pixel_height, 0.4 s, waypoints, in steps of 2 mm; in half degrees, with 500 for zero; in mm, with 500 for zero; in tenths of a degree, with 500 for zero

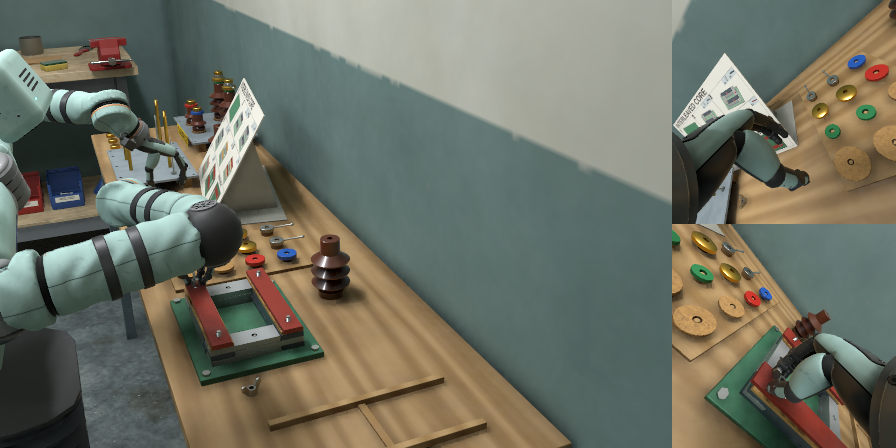R -271 621 1184, 7 100 -2, 92 -6 38, 10, tips 13 25 105, 18 45 105, 4 51 107. L -378 542 1478, 0 100 0, -80 0 -59, 53, tips 13 -7 104, 17 -72 105, 3 -72 105. Base. Camera 1493, -1 40 92, 100 2 0

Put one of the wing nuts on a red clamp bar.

R195277436500500500522t500491500i500515500m500511499 L166182475500500500501t500500500i500500500m500500500
